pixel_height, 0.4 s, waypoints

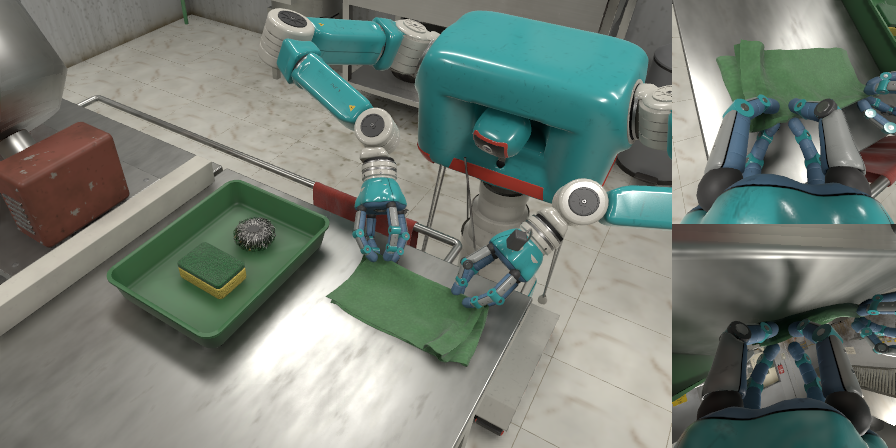R 76 640 662, 2 60 -80, 39 -74 -55, 20, tips 0 -18 123, 16 0 124, 0 16 122, -16 0 122. L 196 641 575, -75 59 -31, -65 -74 15, 19, tips 0 16 123, 16 0 122, 0 -16 122, -17 0 123. Camera 672, 0 65 76, 100 0 0

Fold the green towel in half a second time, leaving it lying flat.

R383250042508500495506t500498500i503500499m500504500r496500500 L464289041508500495508t500504500i504500501m500496501r496500501
